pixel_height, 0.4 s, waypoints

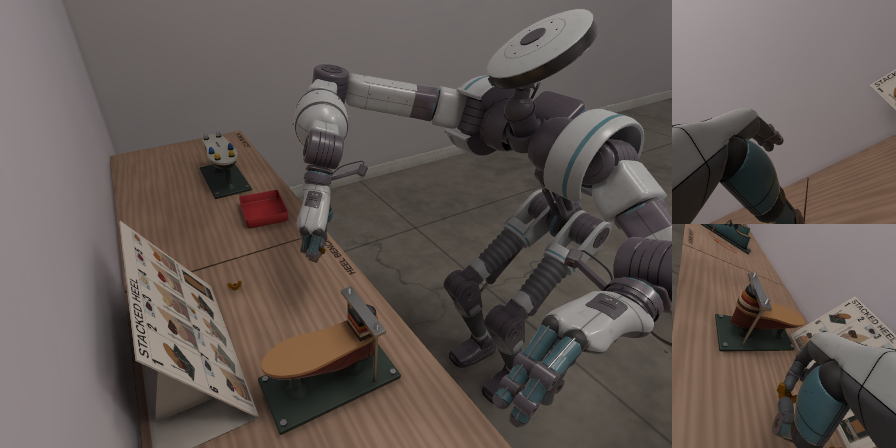R -64 625 801, -5 100 0, -28 -1 -96, 2, tips 24 41 132, 27 72 135, 9 55 79. L 232 481 316, -50 78 -37, 63 62 47, 119, tips 21 14 152, 30 -130 154, 6 -130 154. Base. Camera 761, -2 56 83, 100 3 0

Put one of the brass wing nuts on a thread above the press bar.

R331263179500554501498t501505498i501494497m500500500 L530396280500500500500t500500500i500500500m500500500 B500500500
